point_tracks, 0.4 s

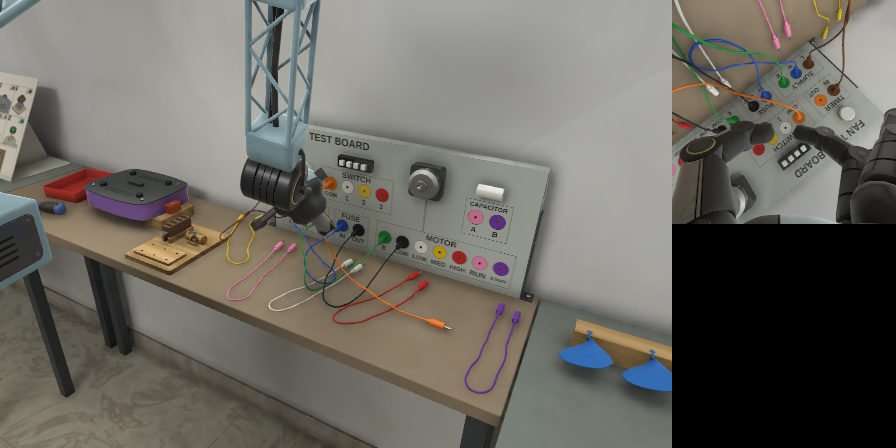R -52 -45 1010, 15 8 98, -57 -80 16, 23, tips 0 -24 158, 30 125 156, 0 22 160, -30 124 157. Camera 601, 2 -89 -45
0: (297.3, 193.2, 0.892)
1: (316.1, 209.7, 1.007)
2: (304.6, 193.4, 1.014)
3: (0.000, -0.024, 0.158)
4: (0.030, 0.125, 0.156)
5: (0.000, 0.022, 0.160)
6: (-0.030, 0.124, 0.157)

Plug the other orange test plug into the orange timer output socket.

0: (304.1, 202.3, 0.884)
1: (336.0, 225.6, 0.981)
2: (326.9, 209.2, 0.999)
4: (0.030, 0.126, 0.157)
5: (0.000, 0.023, 0.160)
6: (-0.030, 0.125, 0.157)
